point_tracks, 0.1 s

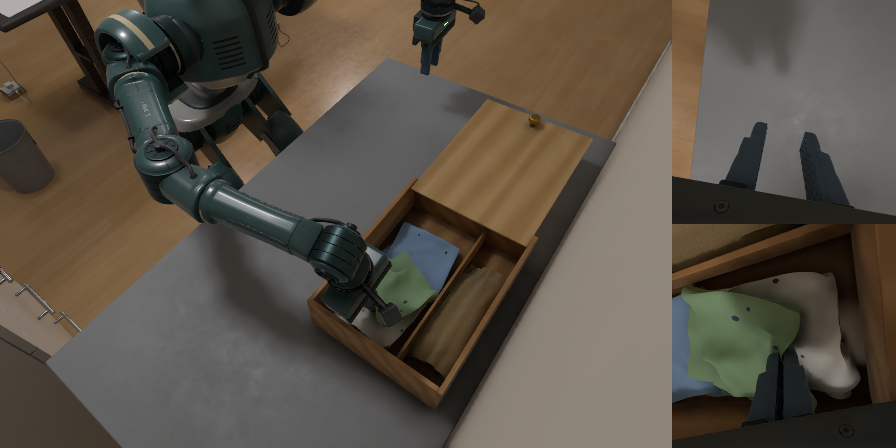R 57 131 756, 26 44 86, -59 78 -22, 3. L 218 -371 1032, 6 59 81, -57 68 -46, 32. Base. Camera 739, -6 -59 -80
0: (352.6, 275.6, 0.654)
1: (372.5, 294.3, 0.759)
2: (364.9, 305.2, 0.754)
10: (435.3, 13.4, 0.935)
11: (423.4, 69.2, 1.021)
12: (433.9, 57.7, 1.044)
base: (0.000, 0.000, 0.000)

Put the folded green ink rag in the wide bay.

0: (352.7, 275.5, 0.653)
1: (375.4, 290.2, 0.761)
2: (362.1, 309.2, 0.752)
10: (435.3, 13.3, 0.935)
11: (423.4, 69.2, 1.020)
12: (433.9, 57.7, 1.044)
